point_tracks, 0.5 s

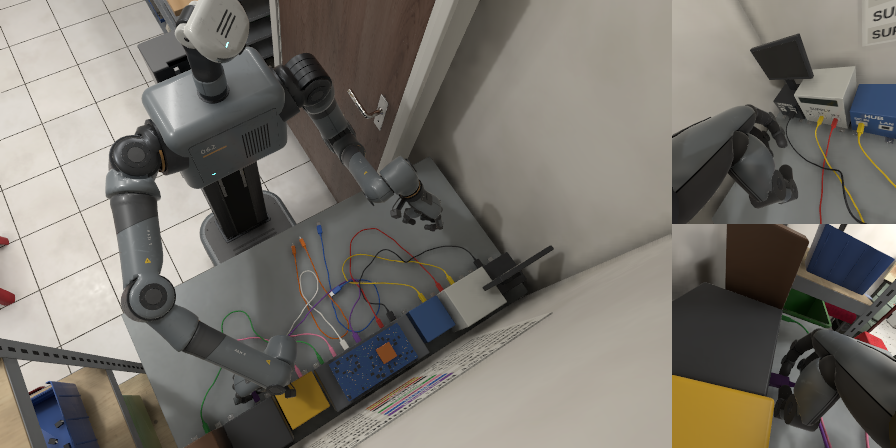R -224 464 1203, 1 57 82, -95 26 -17, 3, tips 16 32 107, 25 58 109, 6 45 63, -14 43 56. L 233 2 1233, -12 48 87, -99 -15 -5, 13, tips 17 -26 108, 26 -66 109, 6 -44 75, -13 -40 67. Base. Camera 1342, 7 -35 -93
0: (245.0, 380.9, 1.105)
1: (257.1, 391.8, 1.205)
2: (248.8, 394.5, 1.201)
3: (0.016, 0.032, 0.107)
4: (0.025, 0.058, 0.109)
5: (0.006, 0.045, 0.063)
6: (-0.014, 0.043, 0.056)
10: (431.4, 201.5, 1.128)
11: (412.6, 222.9, 1.232)
12: (424.0, 224.6, 1.233)
13: (0.017, -0.026, 0.108)
14: (0.026, -0.066, 0.109)
15: (0.006, -0.044, 0.075)
16: (-0.013, -0.040, 0.067)
base: (0.000, 0.000, 0.000)

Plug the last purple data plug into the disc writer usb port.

0: (249.8, 386.9, 1.099)
1: (259.8, 398.5, 1.198)
2: (252.4, 400.0, 1.195)
3: (0.023, 0.059, 0.091)
4: (0.023, 0.034, 0.088)
6: (-0.014, 0.044, 0.056)
10: (431.8, 202.1, 1.128)
11: (412.9, 223.4, 1.232)
12: (424.2, 225.1, 1.234)
14: (0.025, -0.066, 0.109)
15: (0.006, -0.044, 0.074)
16: (-0.013, -0.040, 0.066)
